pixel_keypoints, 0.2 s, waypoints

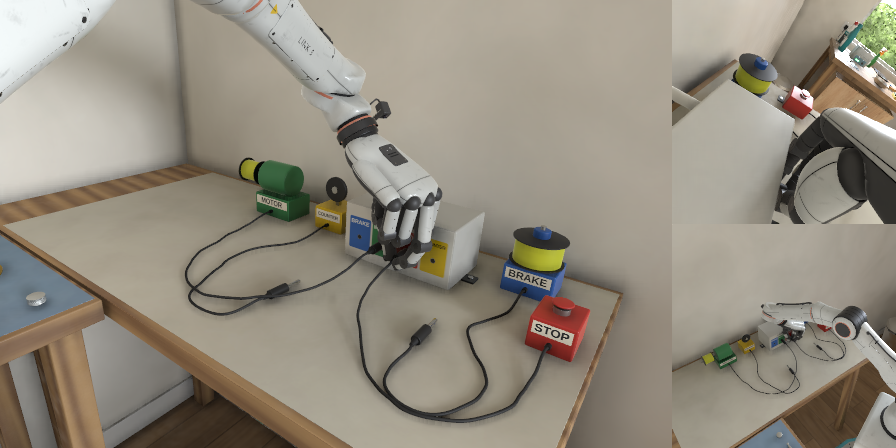R 106 47 768, -1 91 41, 74 28 -62, 6, tips 16 49 176, 30 77 179, 1 76 177, -14 60 80, -31 59 72. Base. Camera 384, 3 -92 -38

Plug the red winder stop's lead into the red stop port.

R569437500559539497569544502t506504498i503503498m507507499r500499507l502497507 B499500500
